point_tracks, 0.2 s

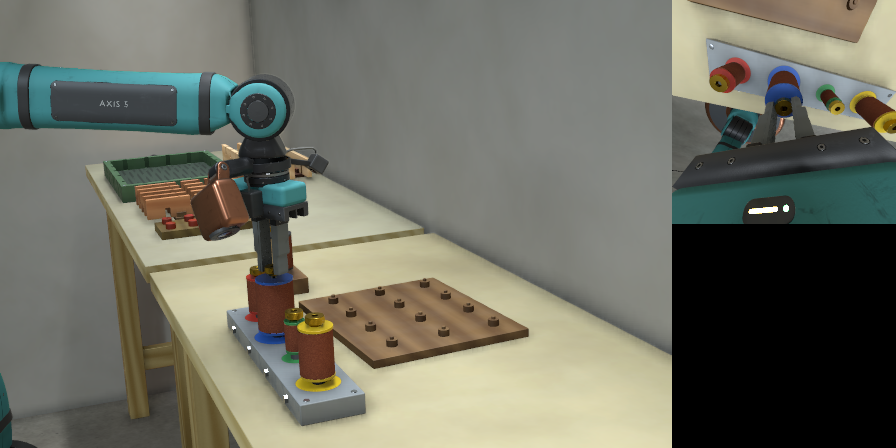R -90 57 1380, 5 97 24, 73 13 -67, 22. Camera 517, -5 -97 -24
0: (266.1, 180.1, 1.352)
1: (261.8, 260.5, 1.394)
2: (282.0, 265.1, 1.366)

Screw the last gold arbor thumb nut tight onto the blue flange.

0: (266.3, 180.0, 1.352)
1: (270.9, 260.9, 1.390)
2: (273.0, 264.6, 1.371)
